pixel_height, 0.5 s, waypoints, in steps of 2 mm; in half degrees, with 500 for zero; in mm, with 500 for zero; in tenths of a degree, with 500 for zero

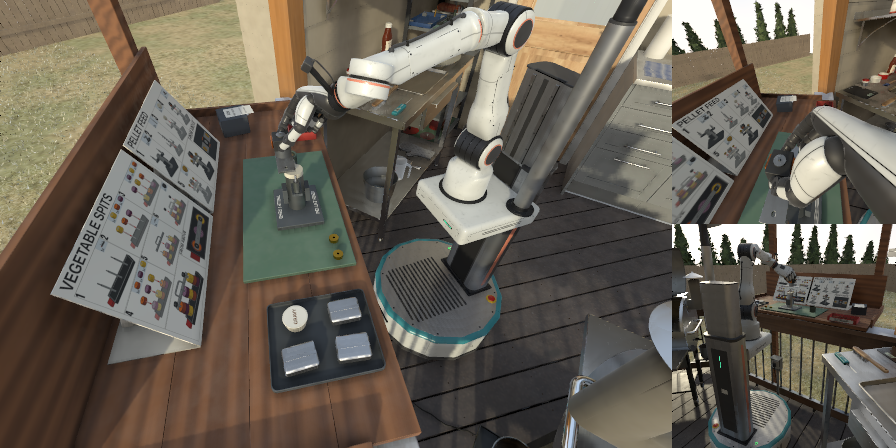R -139 436 745, -64 76 -14, -20 1 98, 27, tips 20 33 176, 21 97 177, 9 64 89, -15 60 80, -31 60 72. Base. Camera 1649, 0 71 70, 100 0 0

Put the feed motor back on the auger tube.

R284135603501501499485t506537489i506466489m500500500r500500500l501500500 B500500500
